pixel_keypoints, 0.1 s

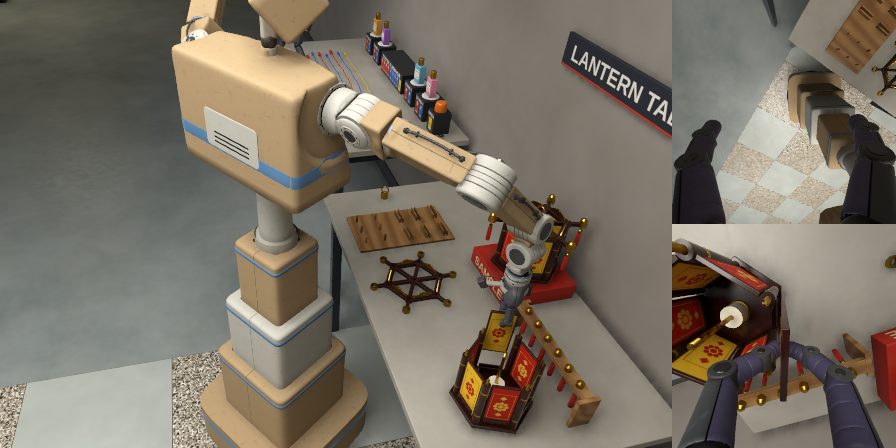R 422 243 1368, -2 78 63, 17 -62 77, 0, tips 0 -9 145, 0 7 146. L -143 -493 1736, -3 79 62, 75 43 -51, 126, tips 0 75 146, 0 -74 147. Base. Camera 1231, 2 -79 -62

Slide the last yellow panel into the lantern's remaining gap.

R673605514663658513662649513t500519490i500471483 L454214500471279500439260500
